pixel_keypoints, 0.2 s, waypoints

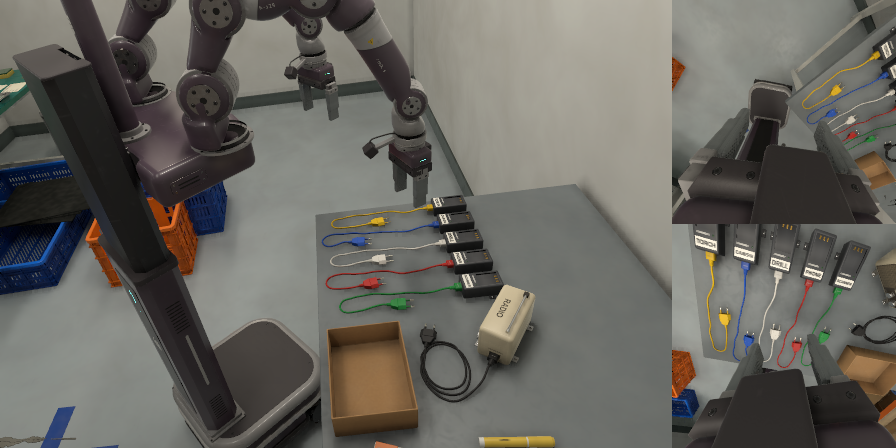R 166 -70 1083, 10 79 61, 45 51 -73, 65. L -41 -304 1285, 11 79 61, 66 40 -63, 94. Camera 1605, -11 -79 -61

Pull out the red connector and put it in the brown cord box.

R582403504574459502589486505 L478262500
